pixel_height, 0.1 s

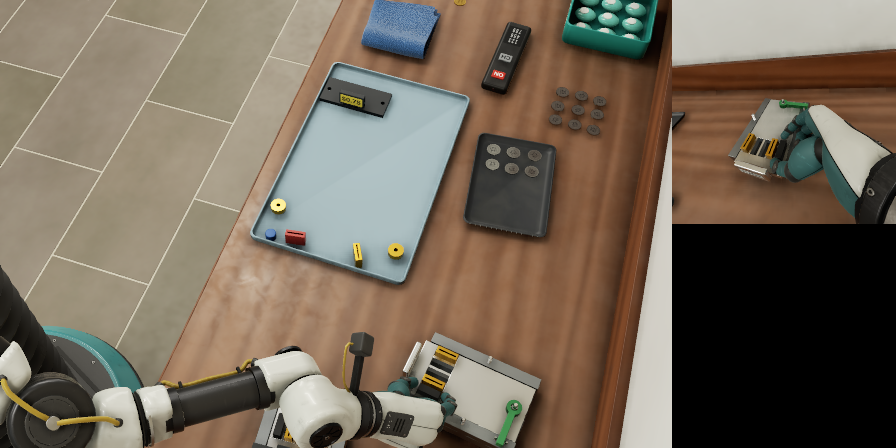R 132 1140 451, 31 73 61, 89 0 -45, 22, tips 16 21 124, 15 72 126, 7 44 69, -10 42 60, -22 40 54. Base. Camera 1192, 0 84 54, 100 0 0

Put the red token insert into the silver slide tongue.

R420371080499497500506t499496500i499505500m500500504r500498505l501499503 B500500500
